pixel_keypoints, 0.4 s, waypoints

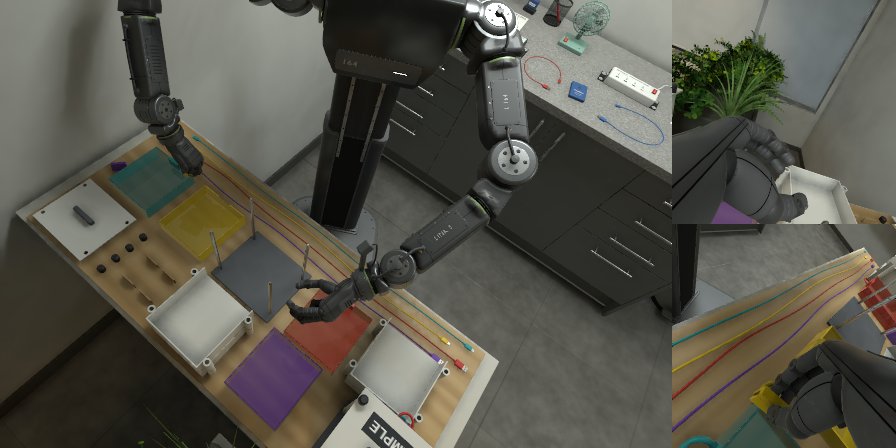R -402 -156 1110, -37 38 85, 82 57 10, 5, tips 13 31 104, 20 48 105, 5 49 105, -9 36 47, -18 35 42. L -76 139 783, -91 -10 41, 32 -79 52, 28, tips 13 -19 104, 20 -59 105, 5 -60 105, -9 -34 55, -18 -33 50. Base. Camera 1010, 14 -50 -85

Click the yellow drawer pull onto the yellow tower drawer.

R371388494367432488373432491t501510497i499494498m499493497r500499500l500500500 L517622500466587502455624498t500500500i500499501m500499500r500500500l501500499 B500500500
